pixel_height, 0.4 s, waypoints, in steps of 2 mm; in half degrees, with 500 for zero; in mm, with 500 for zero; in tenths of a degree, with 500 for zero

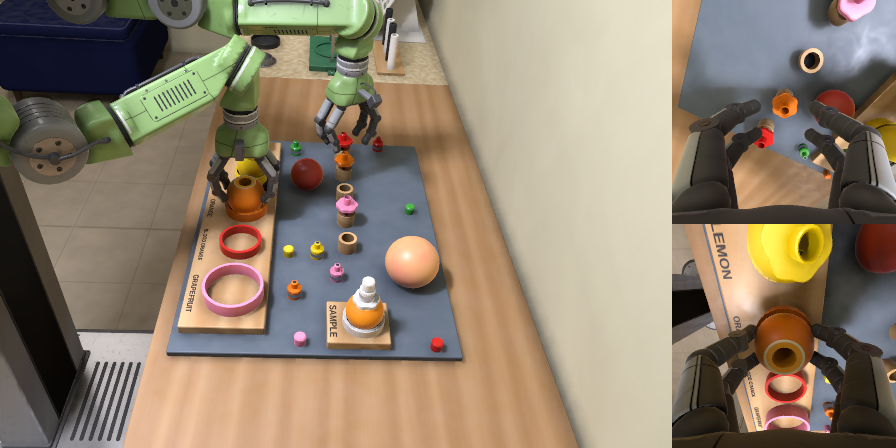R -129 668 859, 0 100 1, 100 0 2, 57, tips 19 -36 147, 18 37 146, -18 37 147, -18 -37 146. L 61 633 1004, 1 100 0, -85 1 -52, 52, tips 19 35 146, 18 -34 147, -18 -34 146, -18 34 146. Base. Camera 1604, 4 65 76, 100 -6 0

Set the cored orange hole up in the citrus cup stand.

R244188469500500500512t500491500i500508500m500508500r500492500 L345143478501500501501t500500500i500499500m500500500r500500500 B500500500
